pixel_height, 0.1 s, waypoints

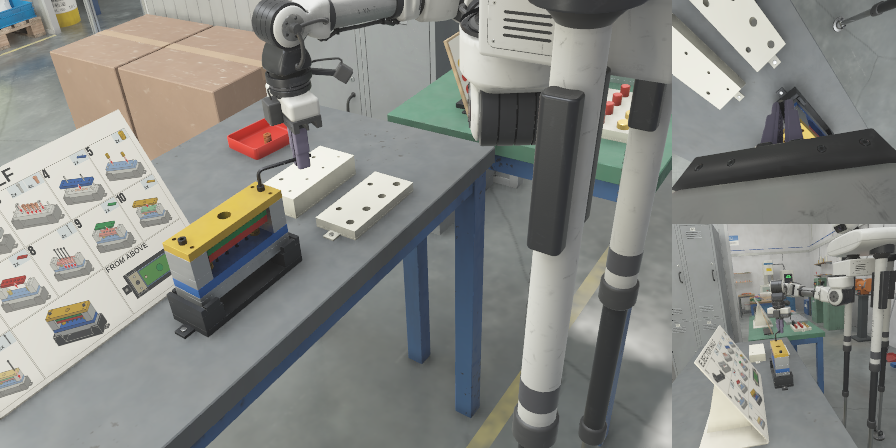R -108 519 966, 1 100 0, 41 0 -91, 5. Base. Camera 698, -6 56 83, 99 10 0

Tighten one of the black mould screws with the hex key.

R304164179500534501495 B500500500
